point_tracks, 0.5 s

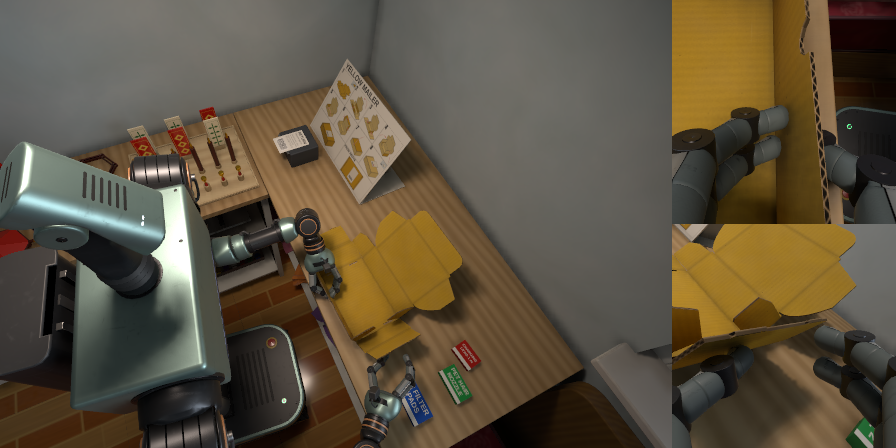R 153 350 937, 38 -70 60, 85 1 -53, 40, tips 0 -29 146, 12 28 147, -12 28 147. L -20 208 1101, 25 90 35, -92 34 -21, 0, tips 0 9 145, 12 -4 144, -12 -8 145. Base. Camera 1082, 4 -50 -86
0: (380.3, 406.1, 0.864)
1: (383.9, 356.9, 0.952)
2: (405.8, 361.8, 0.921)
3: (0.000, -0.029, 0.146)
4: (0.012, 0.028, 0.147)
5: (-0.012, 0.028, 0.147)
10: (317.6, 257.3, 1.059)
11: (325.2, 293.1, 1.099)
12: (331.3, 290.6, 1.103)
13: (0.000, 0.009, 0.145)
14: (0.012, -0.004, 0.144)
15: (-0.012, -0.008, 0.145)
base: (0.000, 0.000, 0.000)

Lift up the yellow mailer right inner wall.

0: (387.1, 371.1, 0.878)
1: (389.8, 325.3, 0.965)
2: (411.4, 329.1, 0.934)
10: (317.8, 258.7, 1.068)
11: (324.7, 294.2, 1.108)
12: (330.8, 291.7, 1.113)
13: (0.000, -0.010, 0.134)
14: (0.012, 0.007, 0.139)
15: (-0.012, 0.006, 0.139)
